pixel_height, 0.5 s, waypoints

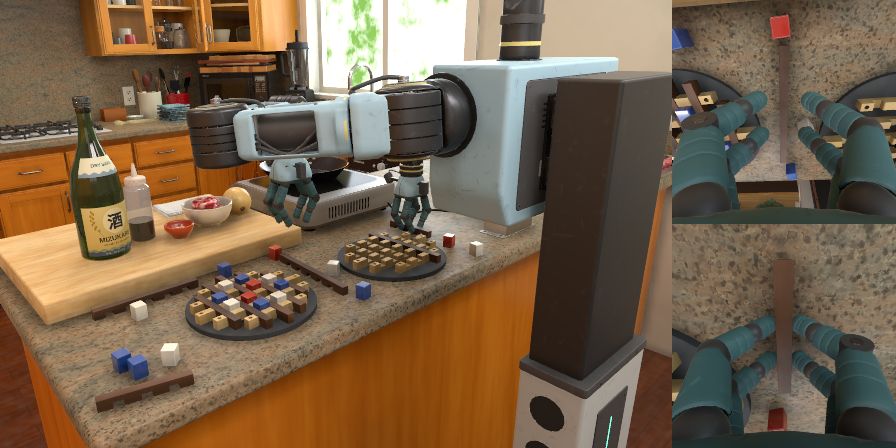R 183 449 1309, 0 100 0, 76 0 65, 11, tips 19 -13 131, 19 14 131, -19 14 131, -19 -14 131. L -101 349 1091, 0 100 0, 79 0 61, 28, tips 19 22 131, 19 -22 131, -19 -22 131, -19 22 131. Base. Camera 469, -1 32 95, 100 2 0

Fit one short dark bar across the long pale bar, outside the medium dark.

R410213052500500501489t500515493i500477487m500479490r500521490 L291215120500500500499t500499500i500501499m500500500r500500500 B500500500
